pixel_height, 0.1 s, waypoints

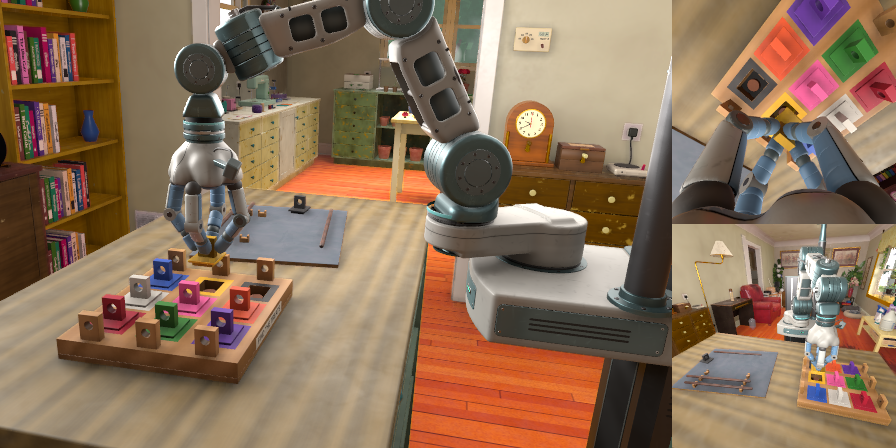R -188 290 830, 0 100 1, -98 0 18, 22, tips 0 -20 157, 11 0 157, 0 20 157, -8 0 157. Base. Camera 396, 1 29 96, 100 -4 0

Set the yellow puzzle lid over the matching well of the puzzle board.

R207242103499499500486t500511496i484499490m500483492r517499490 B501500500
